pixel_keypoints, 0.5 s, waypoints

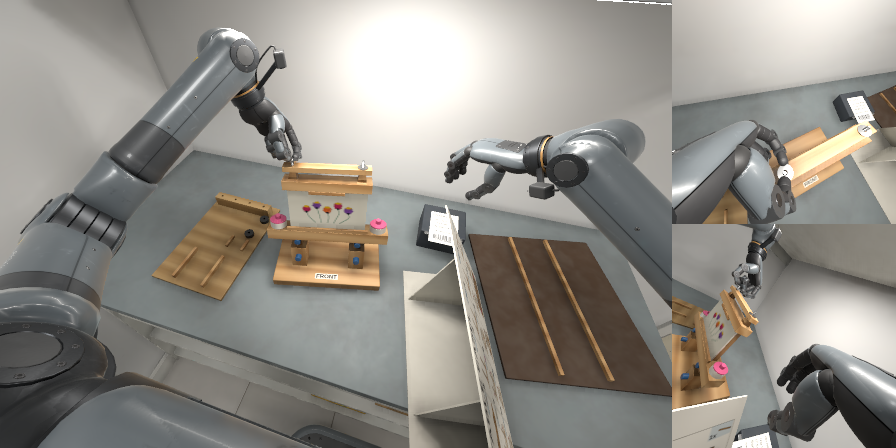R 259 -80 583, -16 48 86, -57 -76 32, 34, tips 17 22 123, 26 72 125, 6 73 125, -15 72 121. L -94 -130 605, 34 93 14, -14 19 -97, 6, tips 17 -30 108, 25 -59 109, 6 -45 65, -13 -42 58. Base. Head 17 49. Camera 685, 0 -66 -75

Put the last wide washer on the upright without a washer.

R663376500635456498614424502t500499500i500500500m500500500r500500500 L435328511454410511457410501t501496498i500503499m500500500r500501501 B500500500
